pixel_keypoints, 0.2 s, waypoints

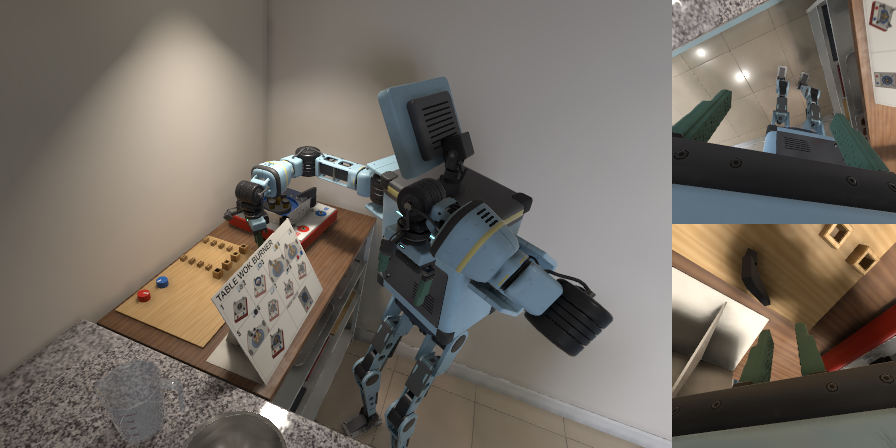R -274 65 1345, 3 80 59, -45 -52 72, 26. L 140 127 826, -10 83 54, -55 -50 67, 110. Base. Camera 1825, 10 -84 -54

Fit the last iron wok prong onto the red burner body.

R410504481418550482414539482 L574518500544560500583613500 B500500500
